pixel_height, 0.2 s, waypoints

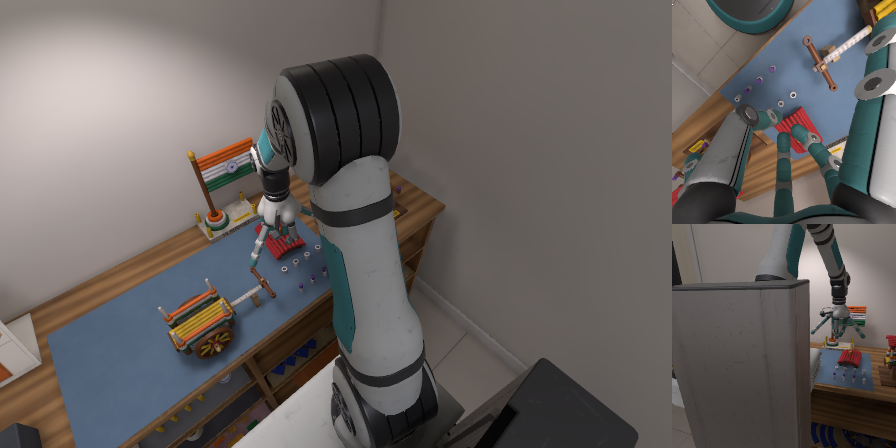R -137 662 556, 0 100 -1, -63 1 78, 18, tips 0 -17 146, 113 -37 129, 10 13 146, -10 13 146, -113 -37 129. Base. Camera 888, 0 74 67, 100 0 0

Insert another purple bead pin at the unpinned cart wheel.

R284235225500500500501t500500500i500500500m500500500r501500500l500500500 B495467500
